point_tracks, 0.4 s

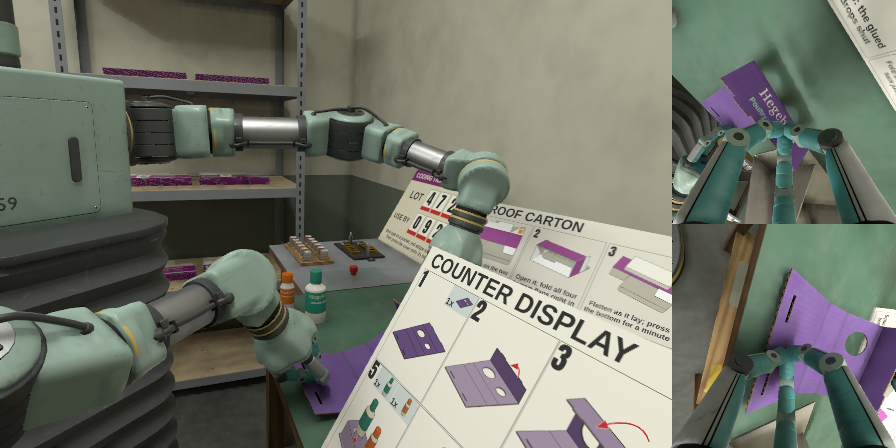R -36 241 681, 36 70 61, 89 -46 1, 0, tips 0 -3 145, 8 6 146, -6 7 145. L 169 149 738, -32 94 11, 89 26 37, 0, tips 0 7 146, 7 -4 145, -7 -3 145. Base. Camera 413, 3 -97 -22
0: (279.1, 333.2, 0.607)
1: (306.8, 377.0, 0.680)
2: (318.0, 371.1, 0.681)
3: (0.000, -0.003, 0.145)
4: (0.008, 0.006, 0.146)
5: (-0.006, 0.007, 0.145)
10: (457.2, 244.1, 0.725)
11: (437.3, 310.0, 0.742)
12: (427.9, 307.9, 0.735)
13: (0.000, 0.007, 0.146)
14: (0.007, -0.004, 0.145)
15: (-0.007, -0.003, 0.145)
base: (0.000, 0.000, 0.000)

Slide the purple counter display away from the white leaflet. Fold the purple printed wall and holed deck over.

0: (272.1, 343.1, 0.607)
1: (300.7, 385.7, 0.680)
2: (311.8, 379.9, 0.681)
3: (0.000, 0.003, 0.141)
4: (0.001, 0.001, 0.141)
5: (-0.001, 0.000, 0.141)
10: (451.3, 256.9, 0.727)
11: (431.6, 322.4, 0.745)
12: (422.3, 320.3, 0.737)
13: (0.000, 0.004, 0.145)
14: (0.001, 0.000, 0.141)
15: (-0.001, -0.001, 0.142)
